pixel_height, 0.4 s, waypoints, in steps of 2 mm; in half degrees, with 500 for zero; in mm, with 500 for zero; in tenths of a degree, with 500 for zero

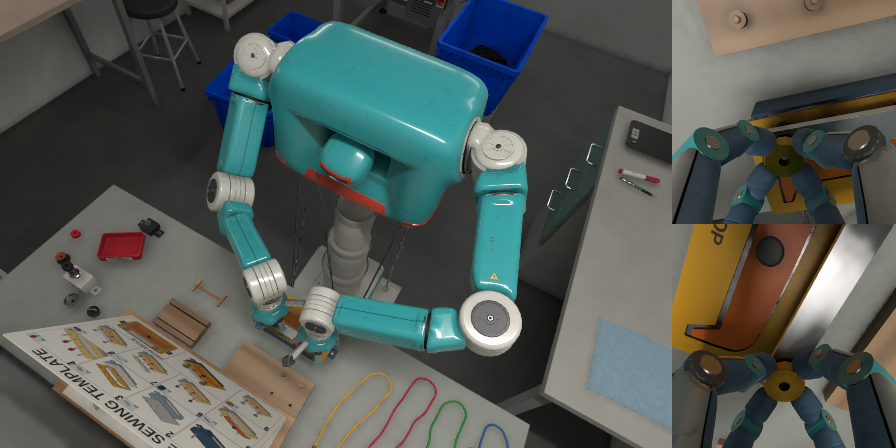R -81 934 339, 0 100 1, -75 1 -66, 18, tips 0 -16 122, 16 0 122, 0 16 122, -15 0 121. L 25 933 278, -1 100 -1, -100 -1 -5, 18, tips 0 16 122, 16 0 122, 0 -15 122, -15 0 122. Base. Camera 1855, 6 83 55, 100 -8 0

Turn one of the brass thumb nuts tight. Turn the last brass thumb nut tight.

R270318461499500501504t500498500i503500500m500502500r498500500 L315345462499500501504t500503500i502500500m500498500r498500500 B500500500
